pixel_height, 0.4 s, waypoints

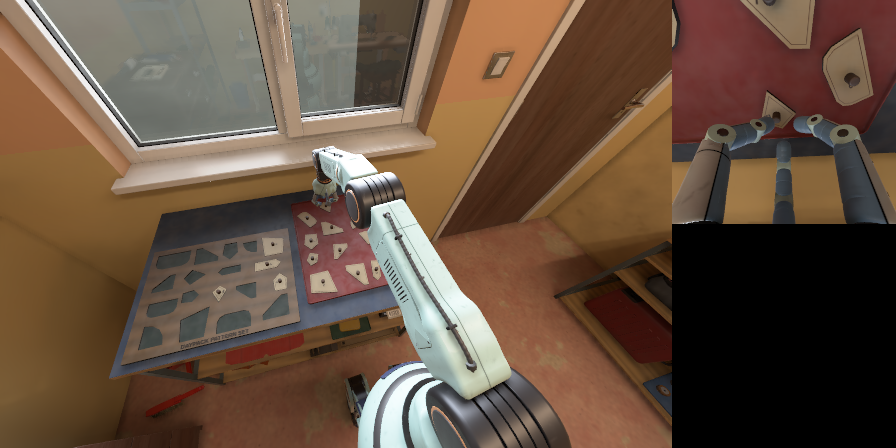R -53 696 682, -7 98 20, -94 -13 31, 27, tips 0 -21 147, 19 11 147, -19 11 146. Base. Head -13 52. Camera 754, 0 78 62, 100 0 0

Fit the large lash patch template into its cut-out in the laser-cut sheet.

R325198055501499500501t500500500i500500500m500500500 B500500500 E500499
